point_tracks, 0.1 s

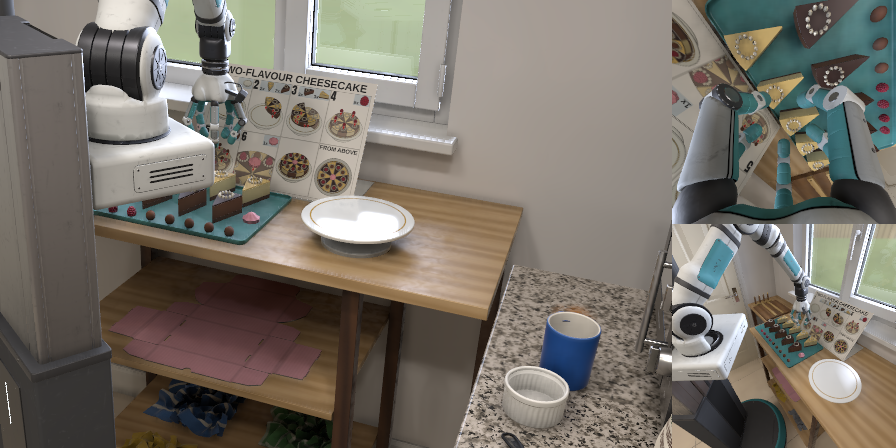R -279 -201 1841, -6 91 40, -98 -13 14, 60, tips 0 -38 146, 36 -12 146, 22 31 146, -23 31 147, -36 -12 146. Base. Camera 727, 6 -91 -41
0: (214.0, 84.2, 1.793)
1: (230.5, 137.5, 1.836)
2: (197.0, 133.5, 1.847)
3: (0.000, -0.038, 0.146)
4: (0.036, -0.012, 0.146)
5: (0.022, 0.031, 0.146)
6: (-0.023, 0.031, 0.147)
7: (-0.036, -0.012, 0.146)
base: (0.000, 0.000, 0.000)

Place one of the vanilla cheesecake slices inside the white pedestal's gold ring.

0: (215.9, 91.0, 1.803)
1: (232.7, 143.7, 1.847)
2: (198.7, 140.1, 1.855)
5: (0.023, 0.031, 0.146)
6: (-0.022, 0.031, 0.146)
